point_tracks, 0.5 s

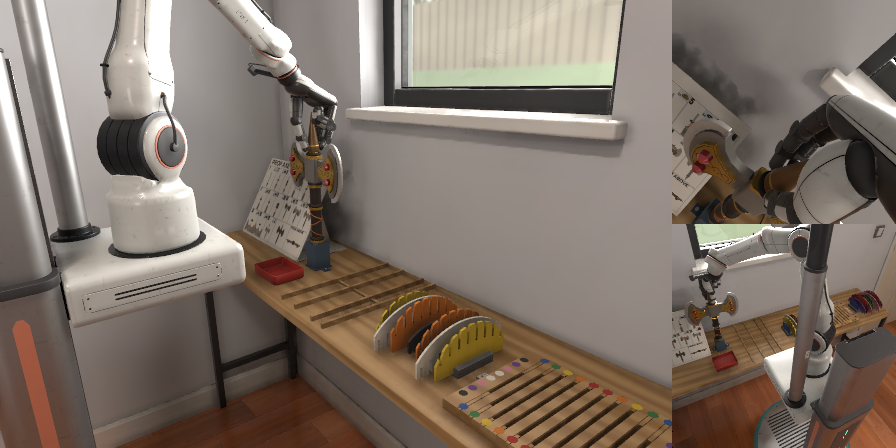R -68 -228 1384, 3 96 29, 74 -22 63, 23, tips 21 44 176, 34 88 178, 9 90 178, -14 61 80, -31 59 72. Base. Camera 555, -4 -96 -29
0: (309.0, 98.8, 1.349)
1: (305.1, 143.3, 1.370)
2: (316.9, 141.5, 1.398)
3: (0.021, 0.044, 0.176)
4: (0.034, 0.088, 0.178)
5: (0.009, 0.090, 0.178)
6: (-0.014, 0.061, 0.080)
7: (-0.031, 0.059, 0.072)
base: (0.000, 0.000, 0.000)

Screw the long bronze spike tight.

0: (309.3, 98.3, 1.350)
1: (306.5, 142.2, 1.385)
2: (316.7, 141.8, 1.385)
3: (0.025, 0.077, 0.164)
4: (0.032, 0.073, 0.173)
5: (0.008, 0.074, 0.171)
6: (-0.015, 0.061, 0.080)
